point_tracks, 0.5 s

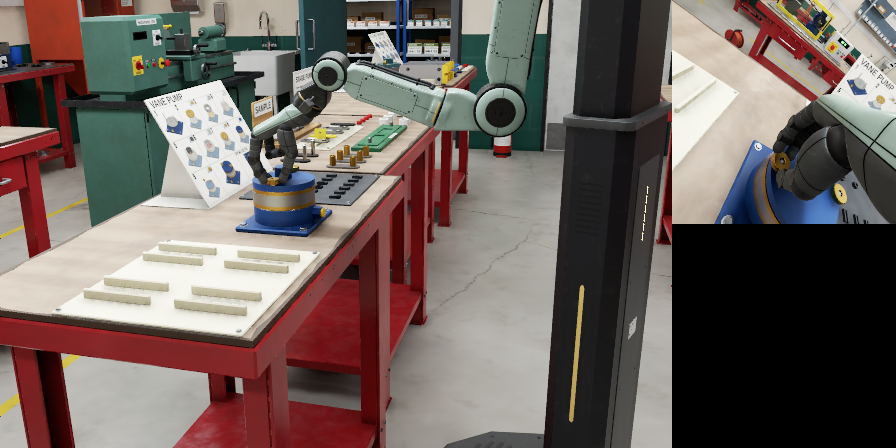R -135 -102 1567, -2 95 32, -93 -14 35, 17, tips 9 38 147, 31 74 149, 8 76 149, -13 49 73. Base. Camera 490, -2 -95 -30
0: (272.1, 120.5, 1.529)
1: (280.2, 176.8, 1.561)
2: (264.7, 174.8, 1.574)
3: (0.009, 0.038, 0.147)
4: (0.031, 0.074, 0.149)
5: (0.008, 0.076, 0.149)
6: (-0.013, 0.049, 0.073)
base: (0.000, 0.000, 0.000)

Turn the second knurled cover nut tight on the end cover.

0: (272.0, 121.5, 1.529)
1: (276.7, 177.4, 1.563)
2: (268.3, 176.0, 1.572)
3: (0.028, 0.075, 0.131)
4: (0.027, 0.057, 0.143)
5: (0.007, 0.056, 0.140)
6: (-0.013, 0.051, 0.068)
